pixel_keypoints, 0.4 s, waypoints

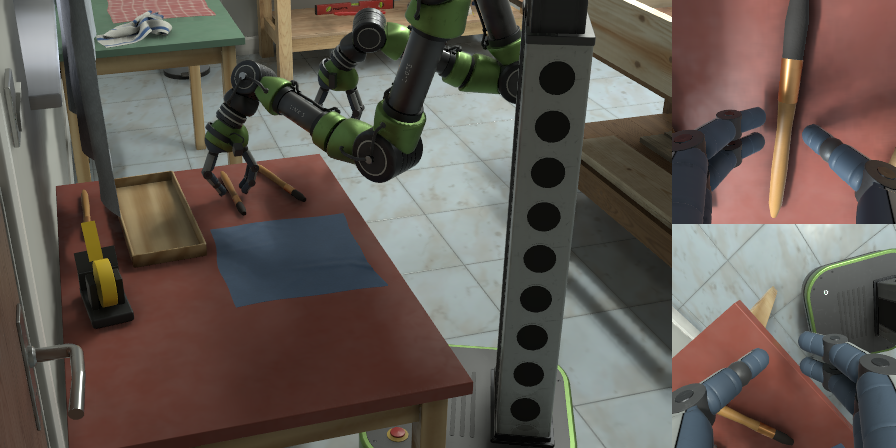R 6 -223 2165, 1 89 46, 95 13 -27, 24, tips 0 -21 145, 12 20 147, -12 20 147. L -219 -79 2037, 6 88 47, -95 20 -25, 30, tips 0 24 145, 12 -23 147, -12 -23 147. Base. Camera 1650, -1 -89 -46

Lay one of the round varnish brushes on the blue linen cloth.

R501275500493350500510353500t500500500i500500500m500500500 L391372502387452503407447502t500500500i500500500m500500500 B500500500
